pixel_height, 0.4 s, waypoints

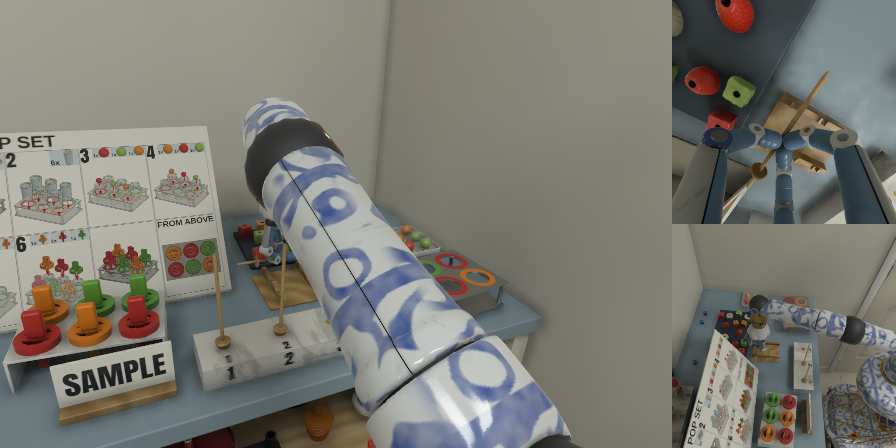R -76 399 747, 0 100 0, 44 0 -90, 2, tips 0 -11 132, 7 4 132, -7 4 132. Base. Camera 438, 2 40 92, 100 -5 0

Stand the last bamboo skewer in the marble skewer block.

R289221126514459523498t500502499i496497497m504498497
